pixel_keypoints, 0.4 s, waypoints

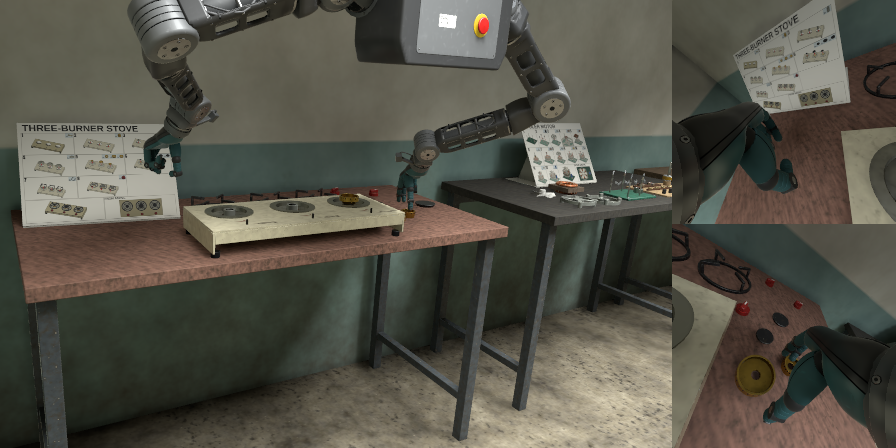R 222 -71 1841, -6 96 27, -16 -28 95, 87, tips 15 -4 124, 24 97 126, 6 98 126, -10 40 66. L -435 -119 1467, -6 96 28, 87 19 -45, 18, tips 17 -24 106, 17 -71 107, 6 -43 74, -10 -40 66. Base. Camera 490, 6 -96 -27

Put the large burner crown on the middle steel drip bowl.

R560430508561491510554479505t500500500m500500500r500500500 L328358500336431499323427501t500500500i500500500m500500499r500500500 B500500500
